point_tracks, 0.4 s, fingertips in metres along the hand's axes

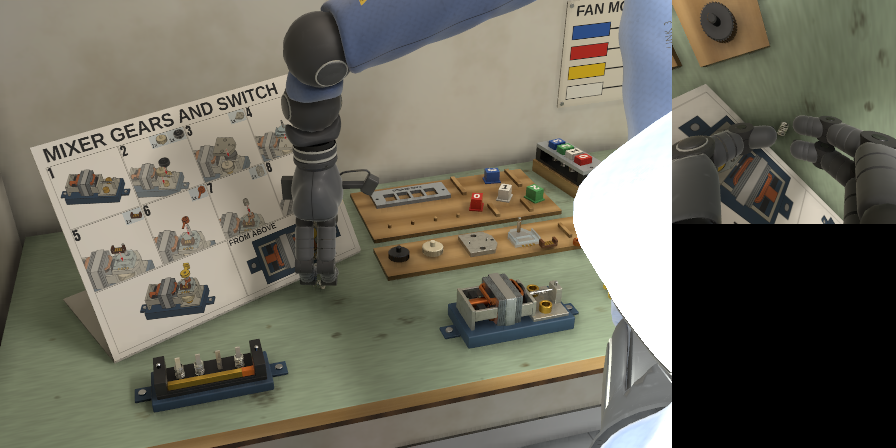R -19 68 1149, 5 86 50, -11 50 -86, 16, tips 0 -20 159, 15 19 160, -15 18 160. Base. Camera 662, -5 -87 -50
0: (317.2, 197.7, 1.089)
1: (323.6, 262.5, 1.164)
2: (320.7, 275.9, 1.134)
3 thumb: (0.000, -0.020, 0.159)
4 index: (0.015, 0.019, 0.160)
5 middle: (-0.015, 0.018, 0.160)
base: (0.000, 0.000, 0.000)

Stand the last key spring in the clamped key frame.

0: (317.5, 210.0, 1.099)
1: (324.1, 273.5, 1.175)
2: (320.8, 287.0, 1.144)
